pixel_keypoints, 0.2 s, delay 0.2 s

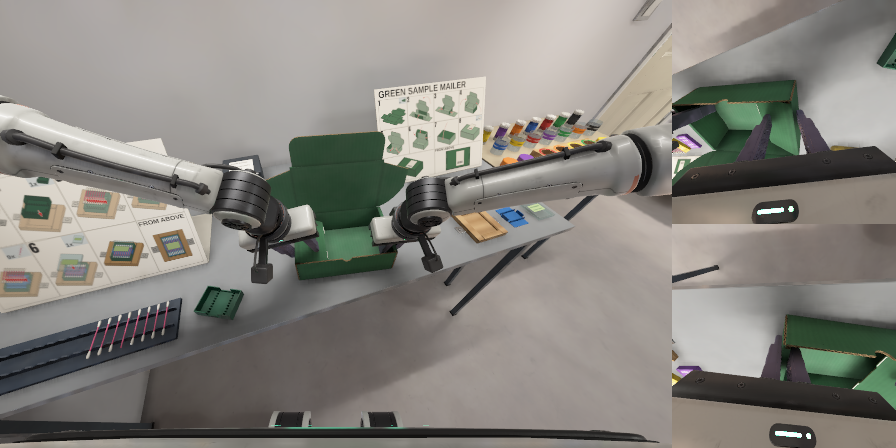R 130 64 583, -4 38 92, -99 10 -9, 9. L -77 58 525, 16 34 93, -97 24 8, 47. Base. Head 0 48. Camera 495, 0 -67 -74

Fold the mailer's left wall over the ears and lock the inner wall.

R562512503552534502544536503 L461519552457544533481539550 B500500500
